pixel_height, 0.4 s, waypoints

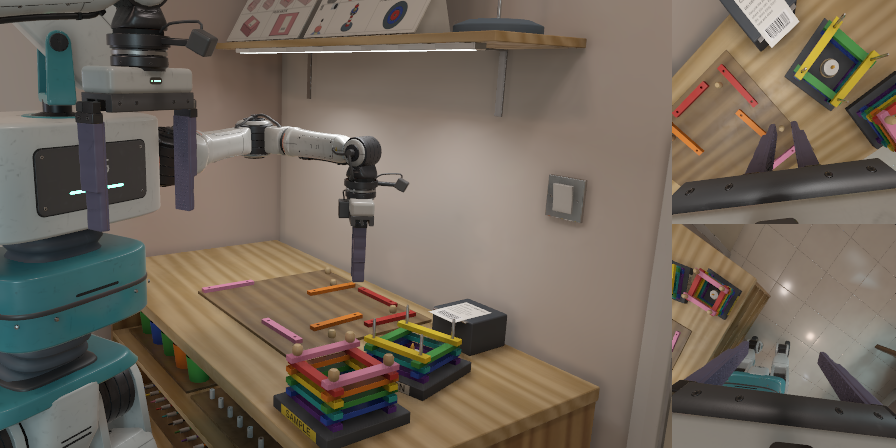R -224 166 764, 0 100 0, -49 0 -87, 128. L 58 412 1319, 0 100 0, 4 0 -100, 27. Base. Camera 572, 1 23 97, 100 -3 0

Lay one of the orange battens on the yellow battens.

R144208405500500500500 L342273136499465501500
